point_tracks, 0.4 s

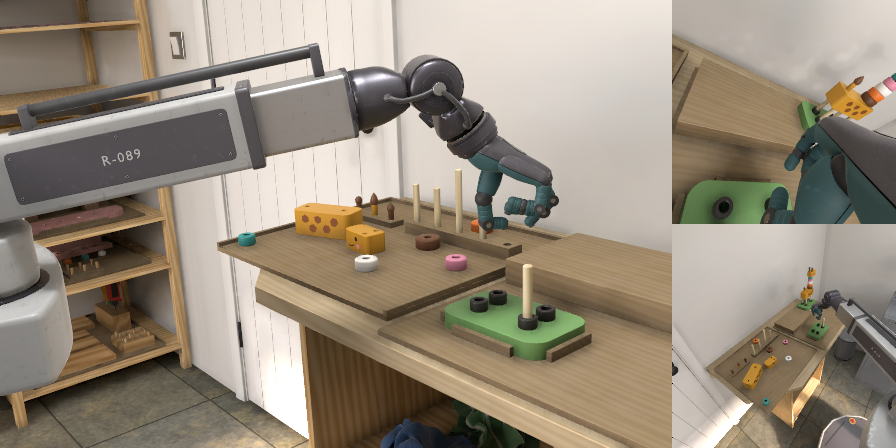R 237 10 1030, 7 96 27, 99 -9 9, 7, tips 18 29 104, 18 66 105, 6 35 83, -8 31 75, -18 31 66. Base. Camera 447, -6 -96 -27
0: (515.8, 139.5, 0.997)
1: (506.3, 231.3, 1.029)
2: (526.1, 229.4, 1.031)
3: (0.018, 0.029, 0.104)
4: (0.018, 0.066, 0.105)
5: (0.006, 0.035, 0.083)
6: (-0.008, 0.031, 0.075)
7: (-0.018, 0.031, 0.066)
base: (0.000, 0.000, 0.000)

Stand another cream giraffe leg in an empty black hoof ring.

0: (501.4, 120.7, 1.101)
1: (493.2, 204.9, 1.131)
2: (511.2, 202.8, 1.135)
5: (0.006, 0.037, 0.086)
6: (-0.008, 0.031, 0.078)
7: (-0.018, 0.033, 0.071)
